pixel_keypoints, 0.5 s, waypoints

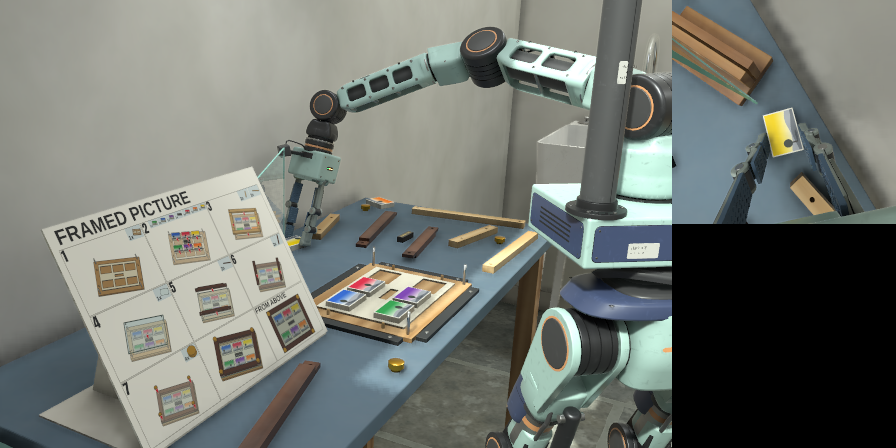R -84 20 1613, -24 97 5, -72 -22 66, 45. Base. Camera 516, 2 -96 -29

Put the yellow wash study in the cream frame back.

R485393478475478481463469482 B500500500
